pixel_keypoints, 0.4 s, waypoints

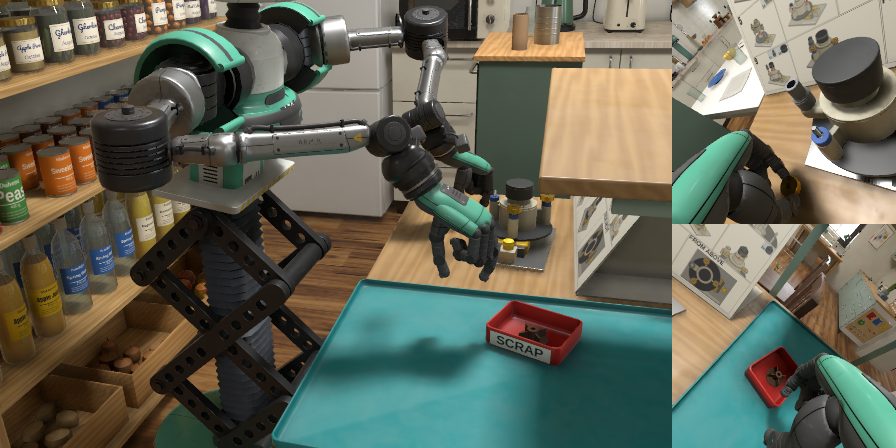R 181 66 983, 5 92 38, 95 7 -29, 24, tips 15 19 125, 15 75 125, 6 43 74, -10 40 66, -21 39 59. L 272 -31 1384, 5 92 39, -91 20 -36, 9, tips 16 -31 124, 15 -65 125, 7 -44 67, -10 -40 59, -21 -39 54. Base. Camera 558, -5 -92 -39

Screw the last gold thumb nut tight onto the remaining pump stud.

R628449500t500500500i500500500m500500500r500500500l500500500 L640338473635429474642426474t501488497i502513497m500500496r500499498l500499498 B500500500
